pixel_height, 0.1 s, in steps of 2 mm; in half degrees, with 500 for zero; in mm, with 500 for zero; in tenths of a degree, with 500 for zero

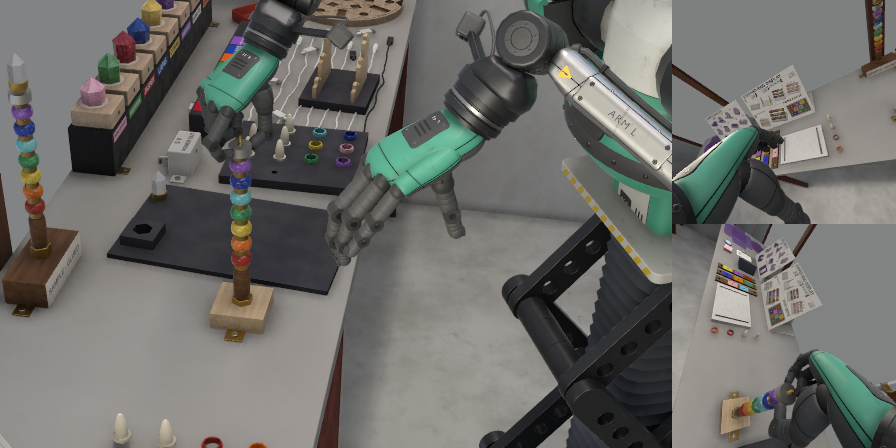R -98 693 1212, -1 100 0, -70 0 -72, 16, tips 17 25 107, 17 68 108, 7 44 68, -10 40 61, -21 40 54. L 79 576 868, 0 100 0, 97 0 23, 96, tips 15 12 123, 21 -106 124, 4 -106 125, -13 -107 122, -28 -104 102. Base. Camera 1751, 2 55 84, 100 -4 0

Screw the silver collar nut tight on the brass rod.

R239155529500500500508t499495500i499506499m500500502r500500502l501500501 L397233587 B500500500
